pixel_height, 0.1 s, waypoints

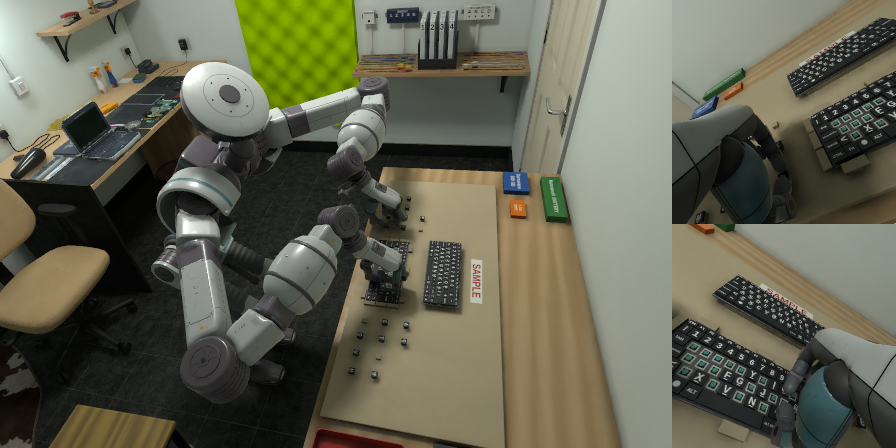R 29 945 827, -5 100 3, 94 5 -33, 4, tips 24 40 133, 27 75 133, 9 54 92. L 56 943 1066, 0 100 -1, -99 0 14, 1, tips 25 -43 133, 27 -72 135, 9 -55 79. Camera 964, -7 65 76, 99 11 0

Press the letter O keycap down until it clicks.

R383281040500500501501t500499500i499503503m500500500 L386224038500501500499t501495498i501504498m500500500
